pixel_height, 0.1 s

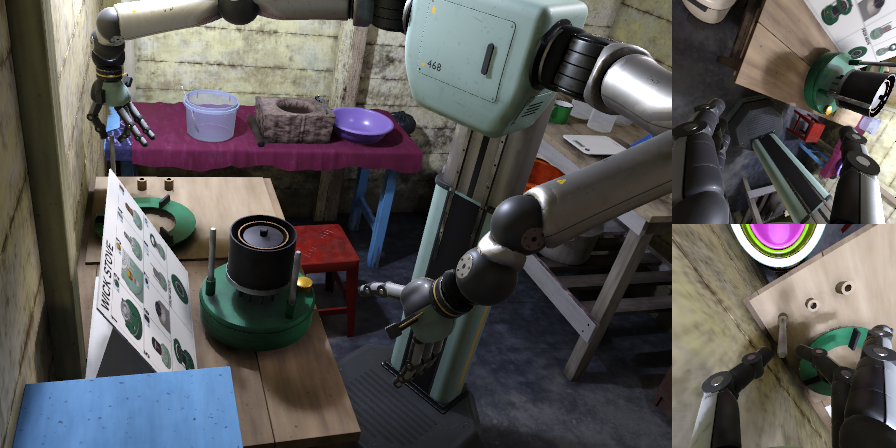R -474 680 1421, 0 100 -1, 99 0 -15, 26, tips 0 -23 145, 23 96 135, 0 21 147, -23 95 135. L 173 622 720, -36 84 42, -54 -55 64, 126, tips 0 76 145, 23 -74 146, 0 -74 147, -23 -74 146. Base. Camera 846, 7 52 85, 99 -14 0

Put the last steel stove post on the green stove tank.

R111137157500500500501t500500500i500504496m500500500r500504496 L388331224t500500500i500500500m500501500r500499500 B500500500
